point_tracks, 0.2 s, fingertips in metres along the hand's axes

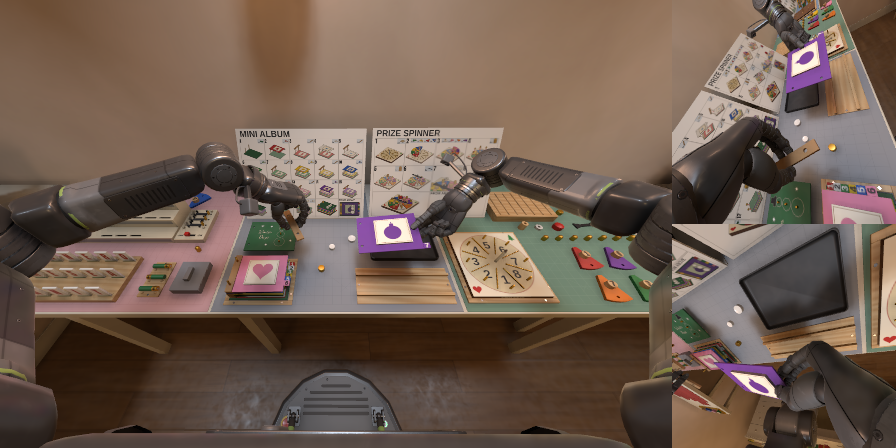R 196 9 557, -87 41 -28, 7 66 75, 0, tips 15 40 124, 23 53 125, 6 53 125, -10 43 56, -22 41 51. L -109 -2 573, 0 66 75, -87 36 -32, 15, tips 15 -31 124, 23 -60 125, 6 -62 126, -10 -41 61, -21 -40 56. Base. Head 0 47. Camera 601, 0 -66 -75
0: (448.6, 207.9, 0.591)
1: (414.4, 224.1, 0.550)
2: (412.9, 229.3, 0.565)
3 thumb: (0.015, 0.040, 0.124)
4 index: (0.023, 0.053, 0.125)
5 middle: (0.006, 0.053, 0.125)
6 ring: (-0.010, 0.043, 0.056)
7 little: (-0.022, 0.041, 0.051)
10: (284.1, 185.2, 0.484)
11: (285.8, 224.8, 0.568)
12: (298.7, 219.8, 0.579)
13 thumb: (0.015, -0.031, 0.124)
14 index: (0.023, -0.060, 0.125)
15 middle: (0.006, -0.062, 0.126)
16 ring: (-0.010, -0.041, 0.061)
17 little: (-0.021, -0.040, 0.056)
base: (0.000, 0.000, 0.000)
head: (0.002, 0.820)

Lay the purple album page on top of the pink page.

0: (448.6, 207.9, 0.590)
1: (414.3, 224.2, 0.549)
2: (412.7, 229.4, 0.564)
3 thumb: (0.016, 0.053, 0.119)
4 index: (0.022, 0.047, 0.122)
5 middle: (0.006, 0.048, 0.122)
6 ring: (-0.010, 0.042, 0.056)
7 little: (-0.021, 0.041, 0.051)
10: (283.6, 185.3, 0.483)
11: (288.3, 223.8, 0.569)
12: (295.6, 220.9, 0.576)
13 thumb: (0.016, -0.038, 0.123)
14 index: (0.023, -0.057, 0.124)
15 middle: (0.006, -0.058, 0.125)
base: (-0.011, 0.059, 0.000)
